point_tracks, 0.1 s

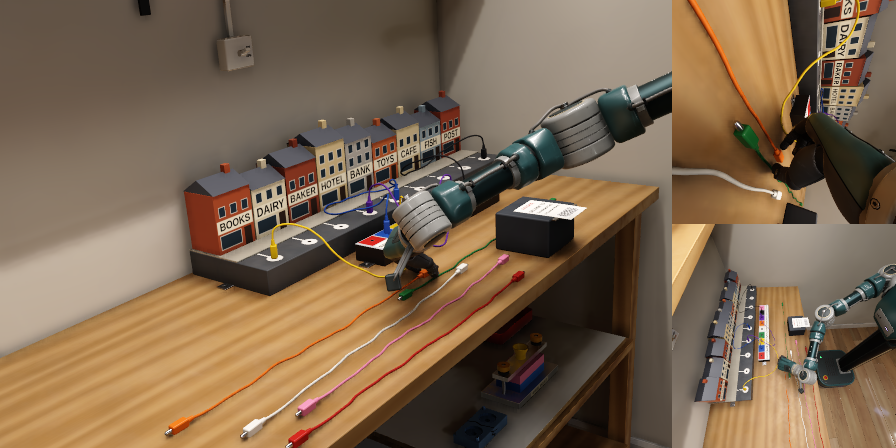R 159 83 1390, 55 48 69, -71 -17 69, 12, tips 14 28 124, 15 67 125, 6 44 74, -10 41 66, -21 39 60. Base. Camera 550, -8 -94 -32
0: (389.8, 238.2, 1.307)
1: (430.1, 271.0, 1.379)
2: (416.0, 267.2, 1.401)
3: (0.014, 0.028, 0.124)
4: (0.015, 0.067, 0.125)
5: (0.006, 0.044, 0.074)
6: (-0.010, 0.041, 0.066)
7: (-0.021, 0.039, 0.060)
base: (0.000, 0.000, 0.000)

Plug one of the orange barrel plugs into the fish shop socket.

0: (390.2, 238.4, 1.309)
1: (429.6, 271.1, 1.381)
2: (417.1, 267.7, 1.401)
3: (0.015, 0.032, 0.124)
4: (0.015, 0.063, 0.125)
6: (-0.010, 0.041, 0.065)
